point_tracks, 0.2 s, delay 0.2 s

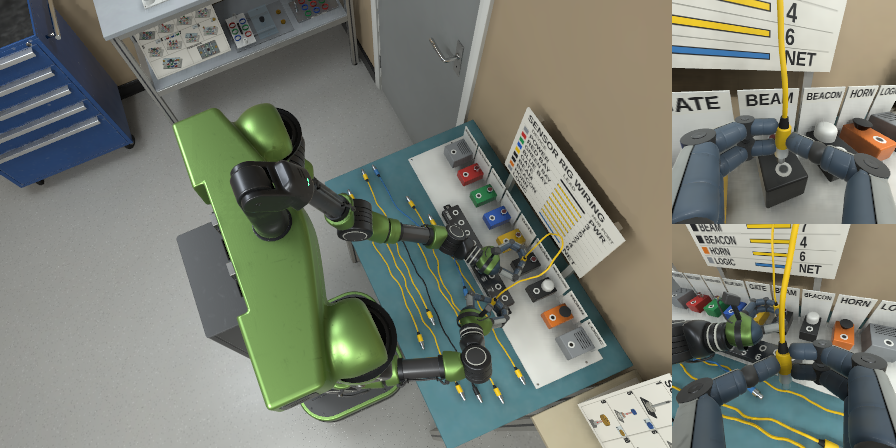R 446 216 1394, 66 -40 64, 71 60 -36, 7, tips 0 -12 126, 12 13 129, -12 12 129. L 584 109 1515, 100 -2 -2, 1 93 -37, 7, tips 0 10 125, 12 -14 130, -12 -13 130. Base. Camera 2434, -11 -39 -92
0: (472.8, 321.9, 1.317)
1: (489.5, 296.4, 1.399)
2: (497.5, 302.8, 1.389)
3: (0.000, -0.012, 0.126)
4: (0.012, 0.013, 0.129)
5: (-0.012, 0.012, 0.129)
10: (486.3, 259.6, 1.517)
11: (526.4, 262.9, 1.510)
12: (525.0, 254.6, 1.520)
13: (0.000, 0.010, 0.125)
14: (0.012, -0.014, 0.130)
15: (-0.012, -0.013, 0.130)
base: (0.000, 0.000, 0.000)

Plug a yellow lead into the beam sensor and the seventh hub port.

0: (472.7, 322.5, 1.322)
1: (490.4, 297.9, 1.401)
2: (496.3, 302.5, 1.394)
3: (0.000, 0.002, 0.117)
4: (0.012, -0.001, 0.121)
5: (-0.012, -0.001, 0.122)
10: (485.9, 260.3, 1.522)
11: (525.7, 262.6, 1.516)
12: (524.7, 256.4, 1.524)
13: (0.000, 0.000, 0.119)
14: (0.012, 0.000, 0.122)
15: (-0.012, -0.001, 0.123)
